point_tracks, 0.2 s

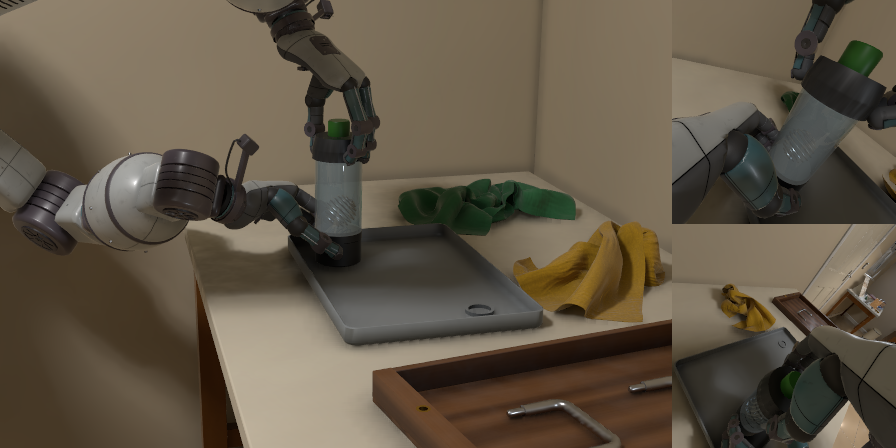R 3 -114 1494, 1 96 29, 66 21 -72, 68, tips 20 13 153, 29 103 155, 6 101 154. L -3 24 1535, 82 57 9, -8 28 -96, 62, tips 21 -16 153, 30 -99 155, 5 -99 155. Camera 498, 0 -96 -29
0: (336.6, 62.2, 1.459)
1: (317.7, 140.1, 1.525)
2: (357.8, 149.5, 1.462)
3: (0.020, 0.013, 0.153)
4: (0.029, 0.103, 0.155)
5: (0.006, 0.101, 0.154)
10: (267.0, 193.2, 1.523)
11: (330.5, 247.3, 1.495)
12: (335.2, 231.2, 1.574)
13: (0.021, -0.016, 0.153)
14: (0.030, -0.099, 0.155)
15: (0.005, -0.099, 0.155)

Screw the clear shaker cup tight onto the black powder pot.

0: (336.6, 62.3, 1.459)
1: (320.9, 140.8, 1.520)
2: (354.2, 148.8, 1.467)
3: (0.026, 0.049, 0.147)
4: (0.029, 0.078, 0.152)
5: (0.006, 0.089, 0.152)
10: (266.5, 193.4, 1.522)
11: (330.7, 245.9, 1.502)
12: (334.4, 232.4, 1.566)
13: (0.023, -0.052, 0.145)
14: (0.030, -0.076, 0.151)
15: (0.007, -0.084, 0.152)
